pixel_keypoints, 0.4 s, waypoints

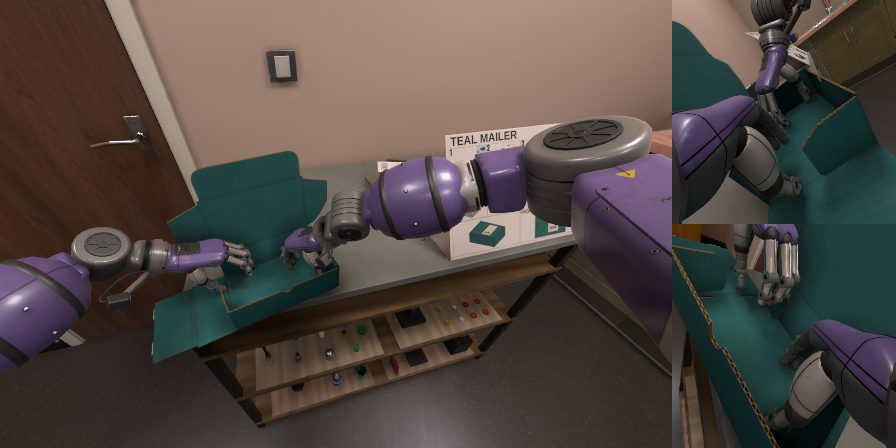R -76 108 580, -1 76 65, -86 -34 38, 62, tips 14 7 124, 20 82 126, 4 85 125, -13 86 122. L -221 120 539, 31 62 73, -83 54 -11, 47, tips 15 -16 125, 21 -78 126, 4 -78 125, -13 -79 121. Base. Head -14 40. Camera 1312, 0 -77 -64

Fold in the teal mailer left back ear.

R463517514481582514455563509t501502500i500503500m500500500r500500500 L359536505386592504410569503t500500500i500500500m500501500r500500500 B500500500
